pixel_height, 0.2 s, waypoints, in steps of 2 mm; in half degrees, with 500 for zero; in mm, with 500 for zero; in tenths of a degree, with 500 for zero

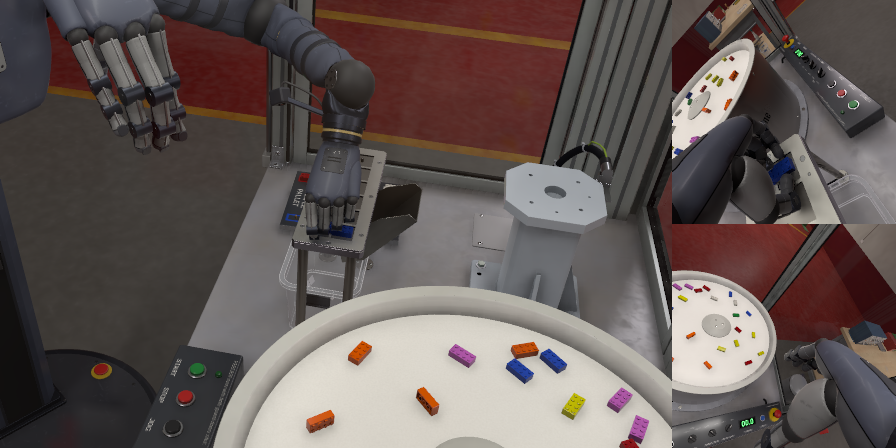R -153 343 586, 0 100 0, 68 0 -73, 96, tips 15 -12 123, 21 106 124, 4 106 125, -13 107 122, -28 104 102. L 17 749 925, -1 100 -1, 18 2 98, 11, tips 18 -28 107, 17 -65 108, 6 -44 74, -10 -40 66, -22 -39 59. Base. Camera 1721, 4 62 78, 100 -6 0

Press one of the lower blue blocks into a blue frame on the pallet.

R132099689 L319230484496500501499t500500500i500501500m500500500r500500499l501500500 B500500500
